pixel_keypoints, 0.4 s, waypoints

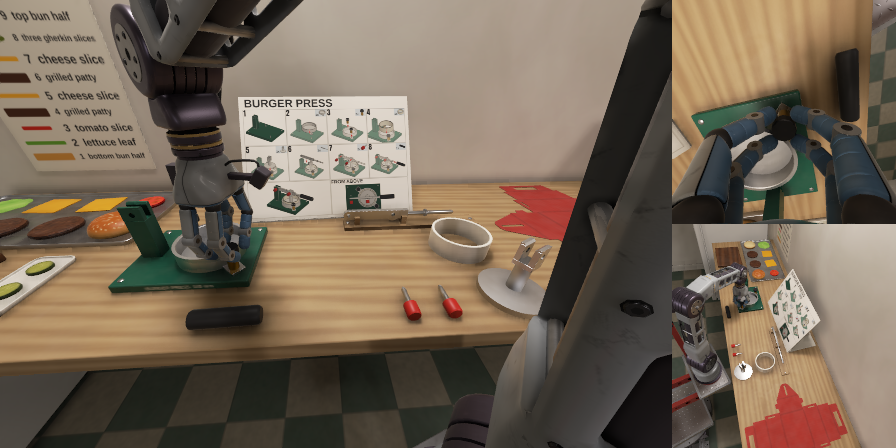R -175 37 378, 0 86 52, -14 51 -85, 14, tips 18 -15 146, 18 15 147, -18 15 146, -18 -15 146. Base. Head -21 31. Camera 291, 0 -86 -51

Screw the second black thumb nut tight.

R371426501390527484394538519t500505500i500495500m500495500r500505500 B500500500
